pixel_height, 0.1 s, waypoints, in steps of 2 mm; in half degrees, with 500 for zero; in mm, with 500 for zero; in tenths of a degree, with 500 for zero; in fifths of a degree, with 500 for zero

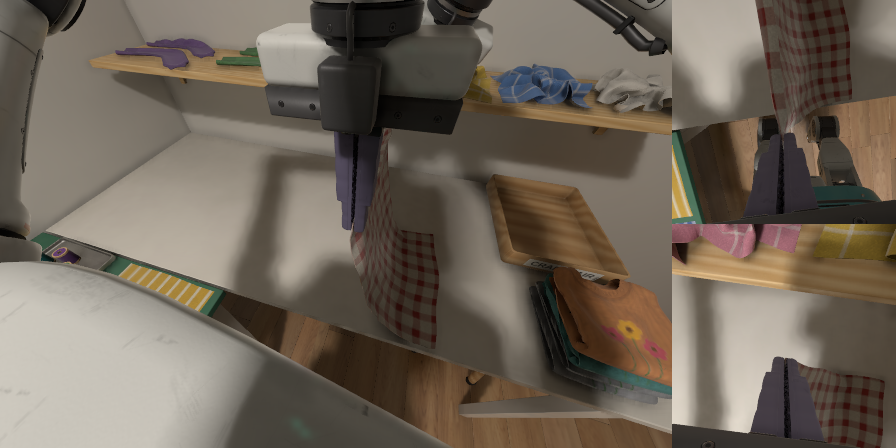R 107 193 434, -21 92 34, 94 28 -20, 2. L 22 191 175, 3 100 -1, 96 -3 -29, 2. Base. Head 24 49. Camera 1279, 0 76 65, 100 0 0

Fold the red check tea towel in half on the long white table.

R387114545501499501499 L349212545500500500498 B500500500 E499500
